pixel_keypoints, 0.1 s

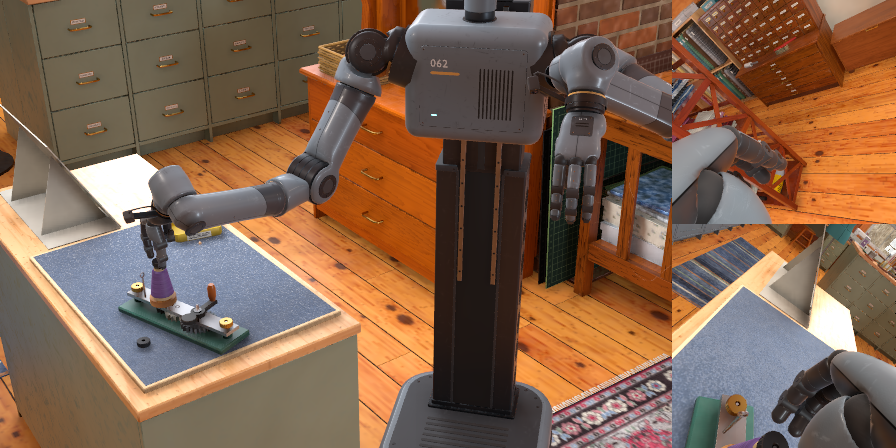R -368 67 1953, 3 89 45, -44 -40 80, 36, tips 17 20 124, 26 73 125, 6 73 125, -13 41 66. L 371 -43 1522, 4 89 45, 28 -44 85, 96, tips 17 13 122, 29 -106 123, 6 -107 125, -18 -107 121. Base. Camera 1094, -3 -89 -45

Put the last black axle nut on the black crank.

R312456491326543490314526492t500499500i500501500m500500500r500500500 L733355500
